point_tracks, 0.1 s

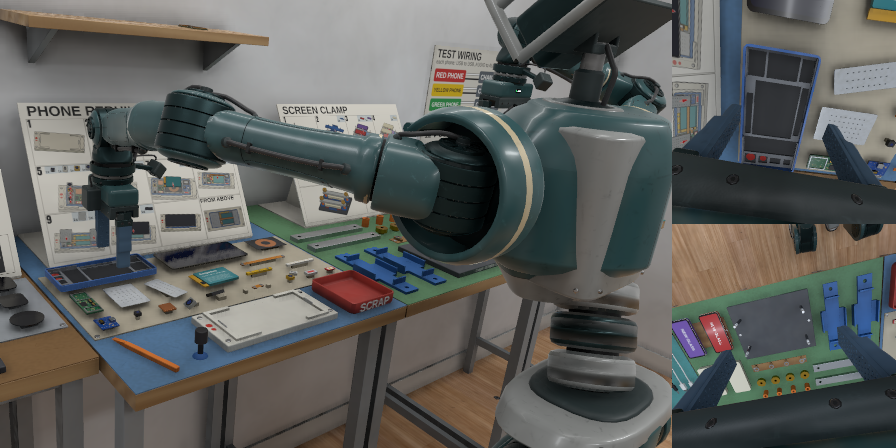R 319 -160 1215, -12 94 31, -73 13 -67, 110. L -378 44 1038, -11 94 31, 61 31 -73, 89. Base. Camera 460, 11 -94 -31
0: (507.9, 81.1, 1.178)
1: (513.3, 141.2, 1.259)
2: (476.7, 143.8, 1.172)
10: (111.7, 180.4, 1.001)
11: (123.3, 260.2, 0.998)
12: (101.1, 238.1, 1.077)
base: (0.000, 0.000, 0.000)

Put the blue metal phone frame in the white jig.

0: (507.9, 81.0, 1.178)
1: (513.4, 141.1, 1.258)
2: (476.7, 143.8, 1.172)
10: (102.4, 185.7, 1.005)
11: (116.3, 264.8, 1.005)
12: (90.2, 242.9, 1.079)
